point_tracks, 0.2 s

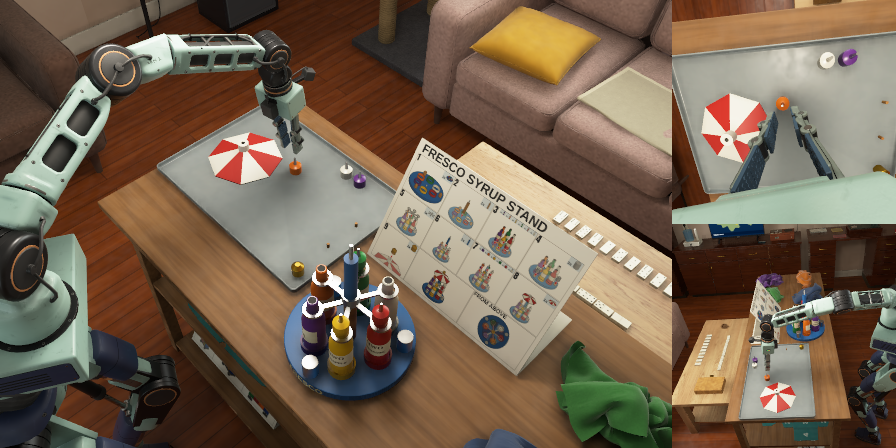R -109 -198 1578, 9 56 82, 80 45 -40, 26. Base. Camera 1184, -1 -65 -76
0: (281.9, 105.5, 1.479)
1: (282.5, 137.2, 1.587)
2: (297.2, 144.7, 1.569)
base: (0.000, 0.000, 0.000)

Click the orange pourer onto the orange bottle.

0: (282.3, 108.9, 1.492)
1: (283.0, 139.8, 1.600)
2: (297.5, 147.2, 1.582)
